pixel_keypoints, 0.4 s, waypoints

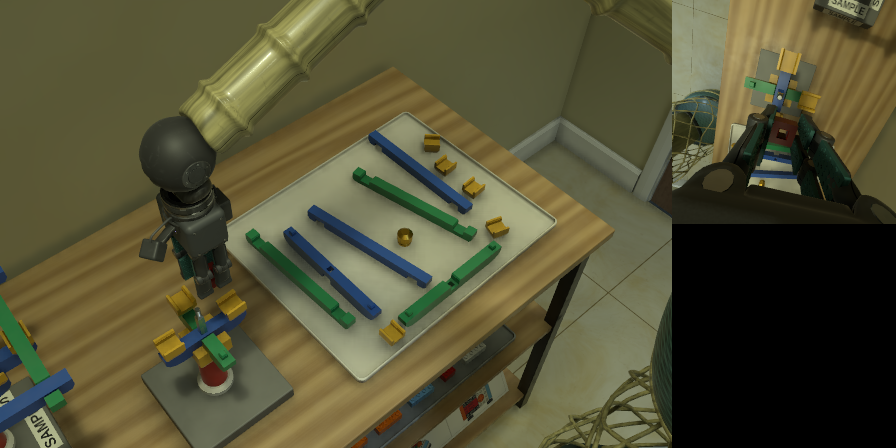R -181 66 1050, 0 63 78, -62 -61 49, 29. Base. Camera 1147, 0 -63 -78

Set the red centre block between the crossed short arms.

R341512476363609479347581475 B500500500
